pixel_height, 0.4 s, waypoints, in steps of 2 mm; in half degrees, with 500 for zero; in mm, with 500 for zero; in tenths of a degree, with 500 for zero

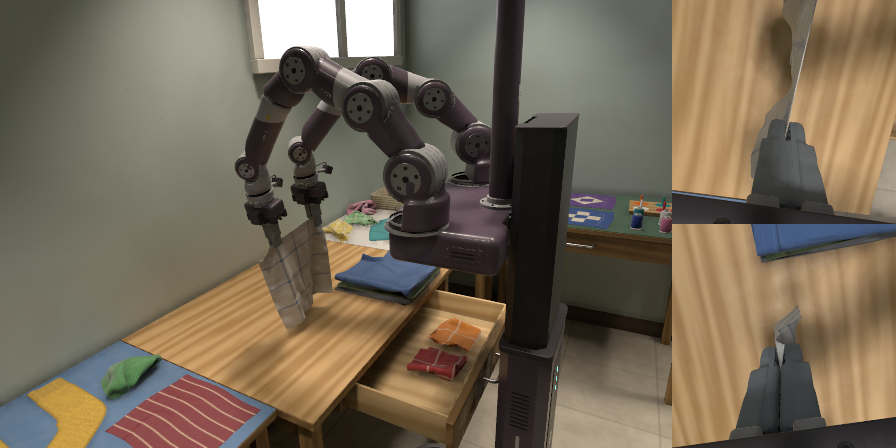R -88 413 1255, 11 98 16, 84 0 -54, 5. L -189 413 1107, 13 97 20, 84 0 -55, 2. Base. Camera 1485, -2 32 95, 100 7 0

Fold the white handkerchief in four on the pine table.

R316220536500500499495 L273241536499500501502
